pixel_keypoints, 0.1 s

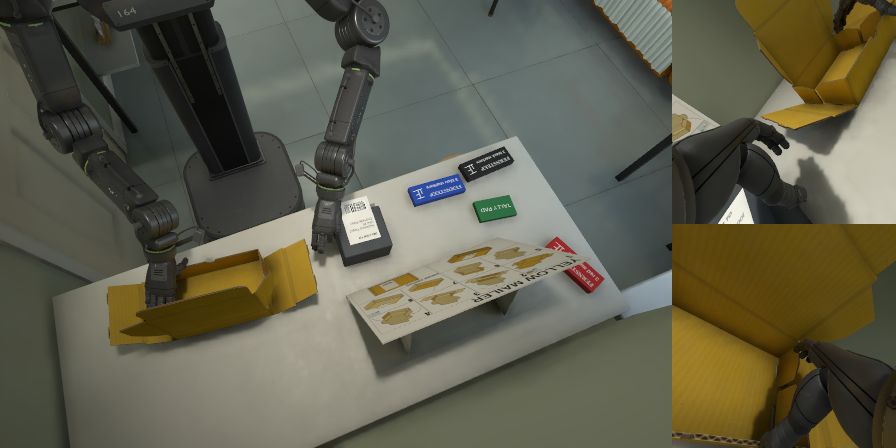R -361 155 935, -1 44 90, -9 90 -43, 81, tips 13 -31 89, 17 110 89, 3 110 91, -11 111 88, -26 105 71. L -36 30 976, -3 51 86, 15 -85 50, 50, tips 13 -8 105, 20 -71 106, 5 -71 105, -8 -34 56, -18 -33 50. Base. Camera 1740, 0 -39 -92

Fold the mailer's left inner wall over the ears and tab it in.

R325576508350569507339632509t503500500i500500500m499493505r500499500l500501499 L478490487482508490476551486t500500500i500500500m500500500l500500500 B500500500
